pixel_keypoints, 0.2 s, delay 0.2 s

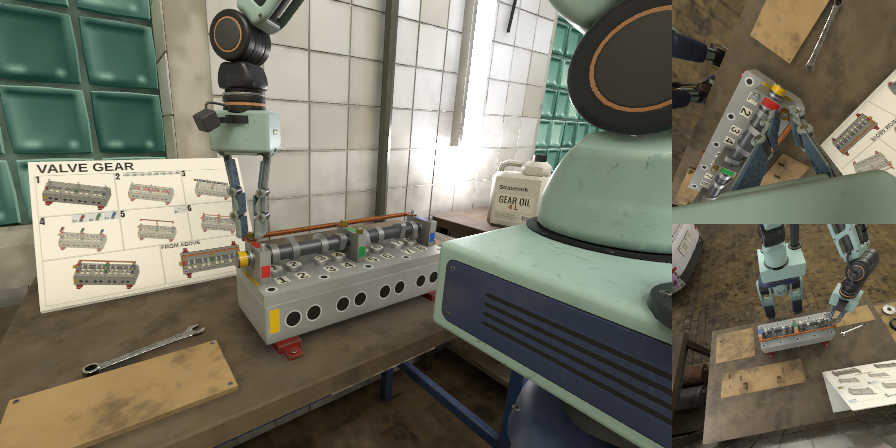R -143 2 570, -2 96 27, -99 -6 15, 19. Base. Camera 1159, 2 -96 -27

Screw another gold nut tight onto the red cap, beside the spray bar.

R411392500423498516406501484
